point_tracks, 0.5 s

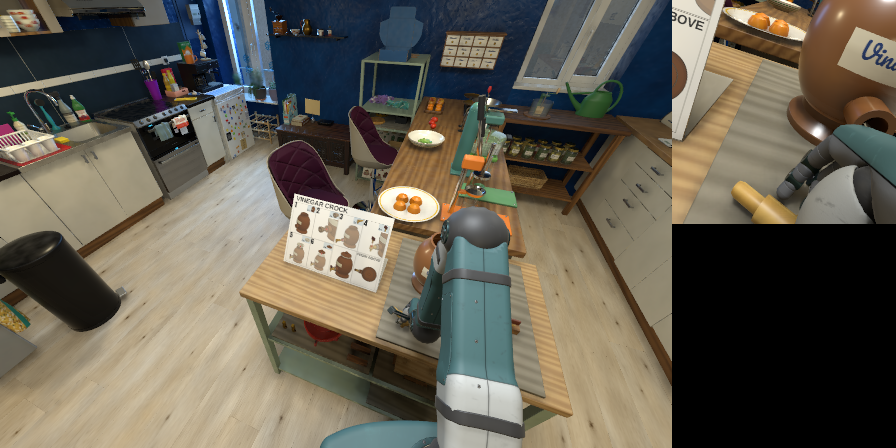R 234 321 921, -29 55 78, 62 -51 60, 24, tips 15 20 124, 15 74 125, 6 44 71. Base. Camera 1724, 0 -76 -65
0: (420.2, 303.3, 0.828)
1: (398.5, 318.6, 0.908)
2: (404.4, 309.6, 0.935)
3: (0.015, 0.020, 0.124)
4: (0.015, 0.074, 0.125)
5: (0.006, 0.044, 0.071)
base: (0.000, 0.000, 0.000)

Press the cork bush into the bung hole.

0: (424.3, 300.1, 0.808)
1: (401.9, 315.8, 0.889)
2: (407.9, 306.8, 0.915)
3: (0.015, 0.019, 0.124)
5: (0.006, 0.043, 0.073)
